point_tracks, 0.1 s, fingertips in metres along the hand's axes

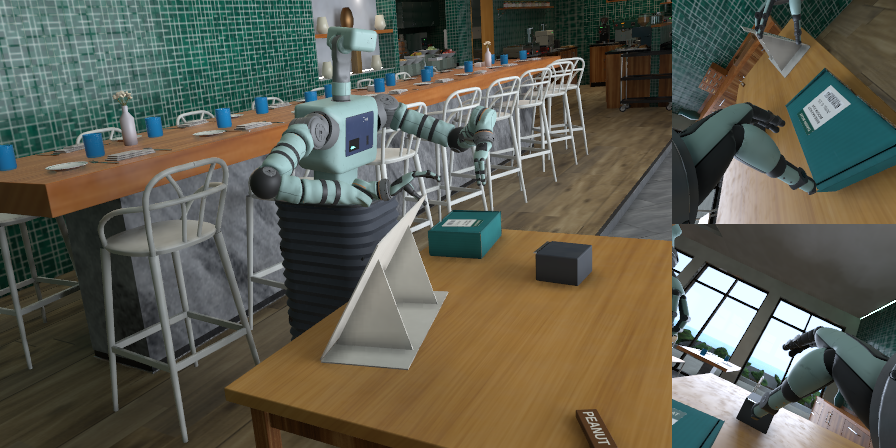R 273 -97 1894, 91 41 4, 36 -73 -58, 80, tips 12 -7 104, 18 86 105, 4 85 105. L 460 -141 2069, 16 96 24, 29 -27 92, 79, tips 12 6 105, 18 -86 105, 3 -86 105. Base. Camera 642, -10 -96 -26
0: (392.0, 172.1, 1.889)
1: (422.2, 202.4, 1.923)
2: (437.5, 175.9, 1.865)
3 thumb: (0.012, -0.007, 0.104)
4 index: (0.018, 0.086, 0.105)
5 middle: (0.004, 0.085, 0.105)
10: (476.9, 140.5, 2.041)
11: (482.3, 174.9, 2.115)
12: (479.5, 181.6, 2.024)
13 thumb: (0.012, 0.006, 0.105)
14 index: (0.018, -0.086, 0.105)
15 middle: (0.003, -0.086, 0.105)
base: (0.000, 0.000, 0.000)

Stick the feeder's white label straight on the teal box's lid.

0: (391.2, 170.0, 1.886)
1: (421.5, 200.4, 1.919)
2: (436.8, 173.7, 1.861)
4 index: (0.018, 0.086, 0.106)
10: (478.6, 133.1, 2.061)
11: (483.7, 167.4, 2.136)
12: (480.9, 173.8, 2.044)
13 thumb: (0.013, 0.006, 0.105)
14 index: (0.018, -0.086, 0.106)
